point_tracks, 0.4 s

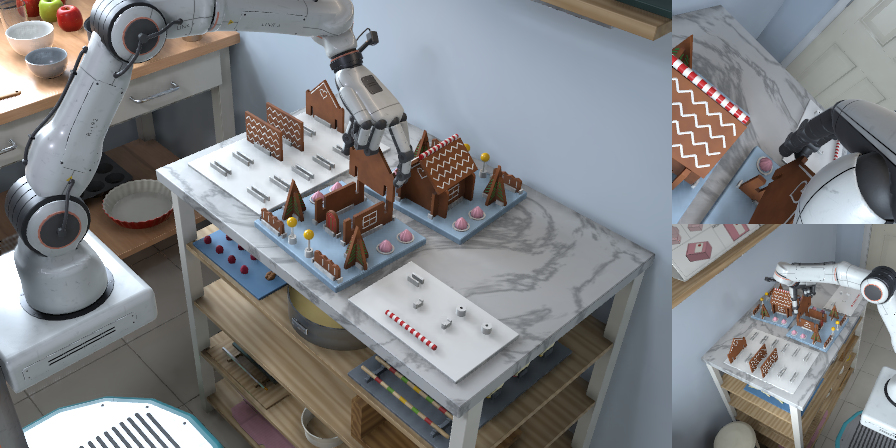R 76 -128 1629, -9 84 54, 71 44 -56, 126, tips 21 -6 177, 33 138 179, 9 146 178, -14 61 79, -31 60 72. Base. Camera 1031, 1 -79 -61
0: (379.8, 105.4, 1.564)
1: (346.8, 145.8, 1.670)
2: (399.7, 174.3, 1.588)
3: (0.021, -0.006, 0.177)
4: (0.033, 0.138, 0.179)
5: (0.009, 0.146, 0.178)
6: (-0.014, 0.061, 0.079)
7: (-0.031, 0.060, 0.072)
base: (0.000, 0.000, 0.000)

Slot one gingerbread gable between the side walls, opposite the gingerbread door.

0: (379.4, 110.1, 1.570)
1: (349.1, 151.6, 1.671)
2: (396.6, 177.0, 1.599)
3: (0.021, 0.000, 0.178)
5: (0.009, 0.138, 0.179)
6: (-0.015, 0.060, 0.080)
